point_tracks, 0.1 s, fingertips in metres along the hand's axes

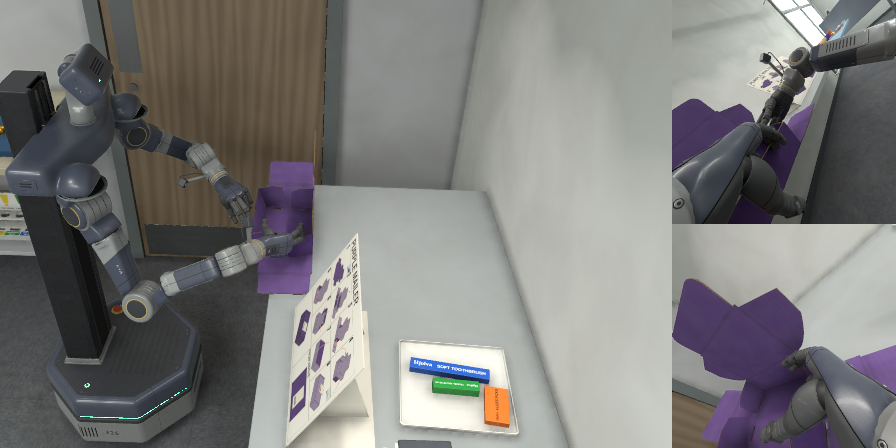R -153 4 1830, 3 -48 88, 98 17 6, 89, tips 15 -5 124, 24 98 126, 6 98 125, -10 40 66, -21 39 59. L -287 -8 1918, 36 88 31, -52 -9 85, 79, tips 15 0 124, 24 -94 126, 7 -94 125, -10 -40 66, -21 -39 60. Base. Camera 2001, 4 -80 -60
0: (277.4, 245.6, 1.725)
1: (263.3, 221.1, 1.827)
2: (300.4, 227.6, 1.833)
3 thumb: (0.015, -0.005, 0.124)
4 index: (0.024, 0.098, 0.126)
5 middle: (0.006, 0.098, 0.125)
6 ring: (-0.010, 0.040, 0.066)
7 little: (-0.021, 0.039, 0.059)
10: (223.5, 184.6, 1.881)
11: (233.7, 218.9, 1.960)
12: (246.5, 221.7, 1.876)
13 thumb: (0.015, 0.000, 0.124)
14 index: (0.024, -0.094, 0.126)
15 middle: (0.007, -0.094, 0.125)
16 ring: (-0.010, -0.040, 0.066)
17 little: (-0.021, -0.039, 0.060)
base: (0.000, 0.000, 0.000)

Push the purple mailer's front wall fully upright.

0: (277.0, 249.5, 1.733)
1: (263.0, 226.0, 1.837)
2: (300.9, 230.2, 1.839)
3 thumb: (0.015, -0.005, 0.125)
5 middle: (-0.002, 0.101, 0.124)
6 ring: (-0.011, 0.040, 0.066)
7 little: (-0.022, 0.040, 0.059)
10: (232.0, 187.3, 1.884)
11: (242.2, 221.5, 1.963)
12: (255.5, 224.0, 1.878)
14 index: (0.024, -0.094, 0.125)
15 middle: (0.006, -0.095, 0.125)
16 ring: (-0.010, -0.040, 0.067)
